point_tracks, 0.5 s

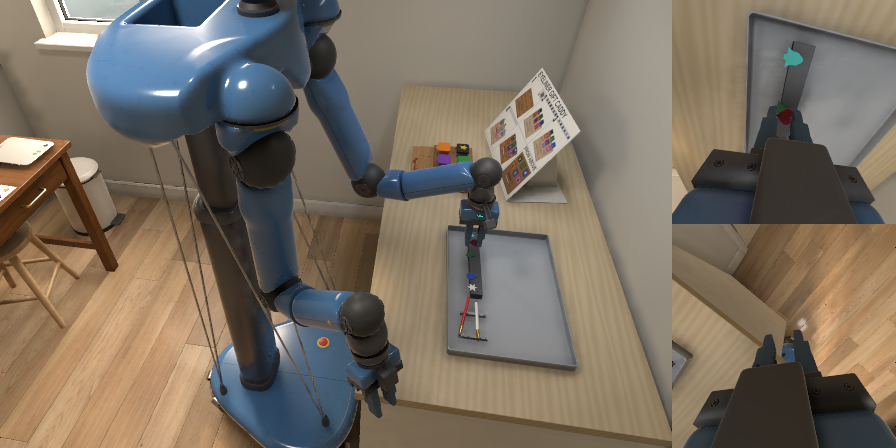R 89 344 932, 20 86 48, -76 44 -47, 28. L 376 44 1328, 4 75 66, 99 7 -15, 22. Base. Camera 1840, -1 -74 -67
0: (371.3, 356.9, 0.874)
1: (390.1, 394.5, 0.943)
2: (372.3, 409.8, 0.921)
10: (479.0, 204.9, 1.249)
11: (480.2, 239.6, 1.325)
12: (464.6, 238.5, 1.331)
base: (0.000, 0.000, 0.000)

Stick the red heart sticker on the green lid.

0: (371.2, 356.2, 0.875)
1: (390.1, 394.0, 0.944)
2: (372.2, 409.2, 0.921)
10: (473.1, 173.2, 1.349)
11: (475.7, 206.5, 1.425)
12: (461.9, 206.0, 1.432)
